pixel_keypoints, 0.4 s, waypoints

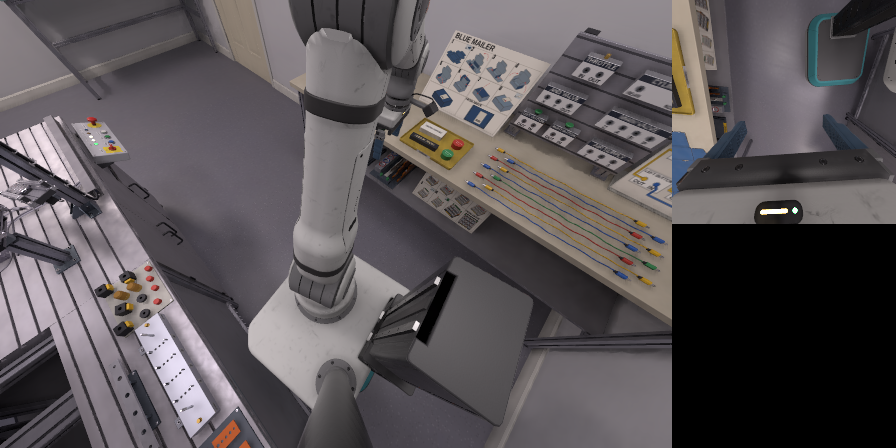R 152 -242 669, 0 49 87, -56 72 -40, 110. Base. Camera 734, 0 -49 -87

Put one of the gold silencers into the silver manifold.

R559321501 B494497650
